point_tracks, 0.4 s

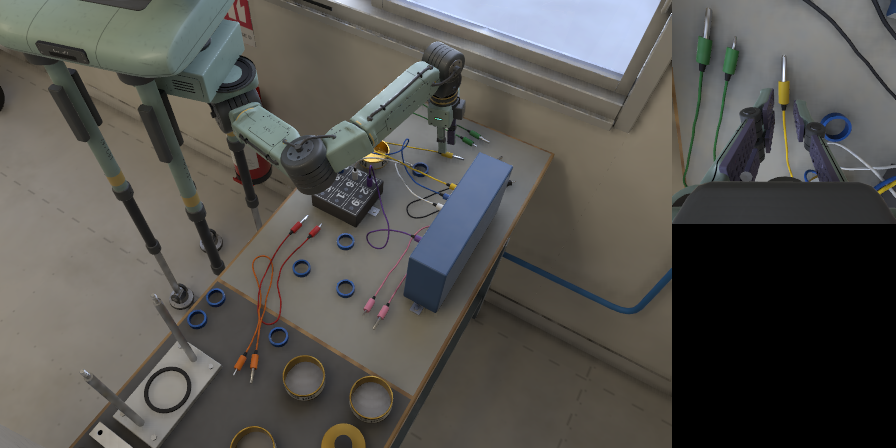R 269 -203 1369, 17 57 80, -38 79 -48, 21. Base. Camera 1963, -3 -57 -82
0: (442.8, 105.2, 1.272)
1: (445.8, 135.3, 1.379)
2: (441.0, 147.1, 1.359)
base: (0.000, 0.000, 0.000)

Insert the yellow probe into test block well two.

0: (441.3, 114.6, 1.298)
1: (444.5, 143.4, 1.404)
2: (439.6, 155.2, 1.384)
